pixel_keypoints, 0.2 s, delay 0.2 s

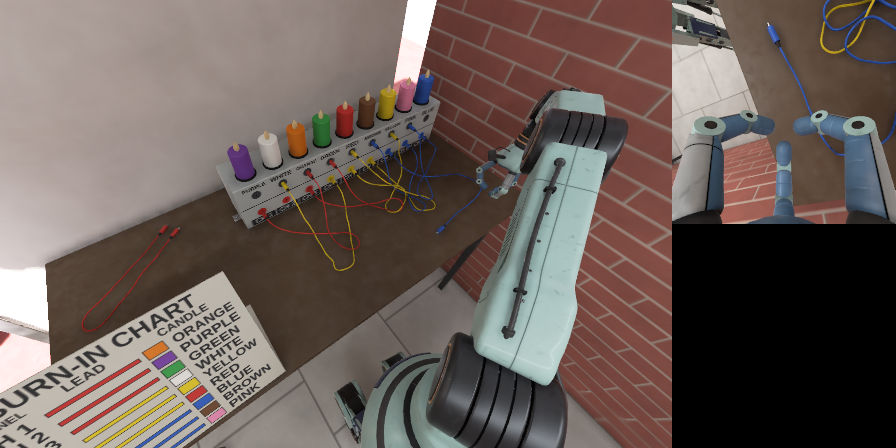R 461 -95 823, -27 73 63, 24 -58 78, 24, tips 0 -20 133, 17 10 132, -17 10 132. Base. Head -28 54. Camera 710, 0 -59 -81

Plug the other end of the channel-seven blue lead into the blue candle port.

R673406503650467493640451498t500500500i500500500m500500500 B500500500
